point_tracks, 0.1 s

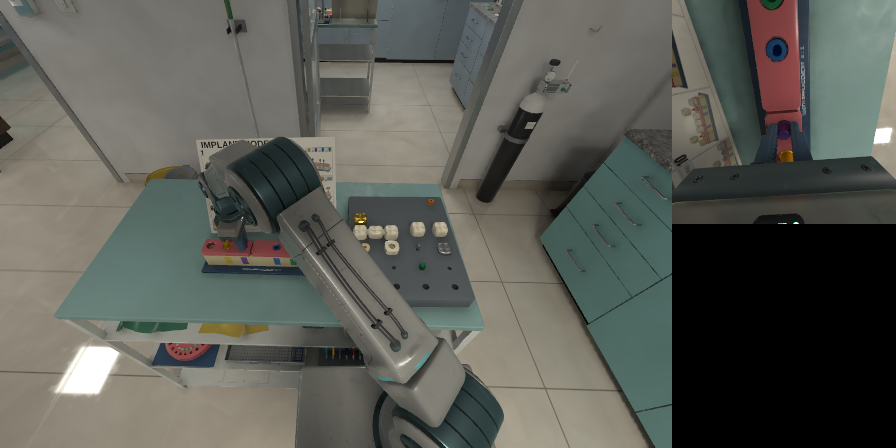R -268 55 814, 0 67 74, -3 74 -67, 16. Base. Camera 736, 0 -66 -75
0: (230.3, 213.2, 0.725)
1: (243.3, 237.3, 0.827)
2: (240.2, 247.3, 0.802)
base: (0.000, 0.000, 0.000)

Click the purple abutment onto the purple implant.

0: (230.3, 212.7, 0.726)
1: (243.8, 235.3, 0.831)
2: (239.4, 249.0, 0.797)
